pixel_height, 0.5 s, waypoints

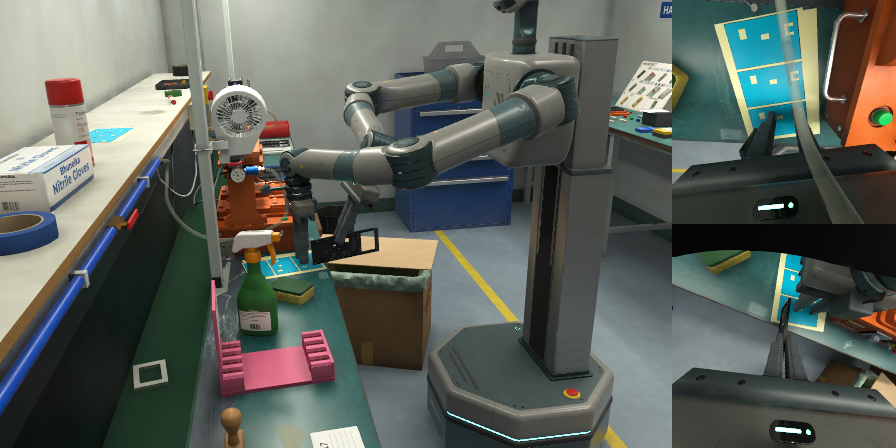R -10 557 1479, -40 92 3, -33 -18 93, 5. L -112 619 1503, 0 100 0, -32 0 95, 31. Base. Camera 632, -1 33 94, 100 3 0

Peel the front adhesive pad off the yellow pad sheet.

R338236075500500500495 L301258006500500499501 B500500500
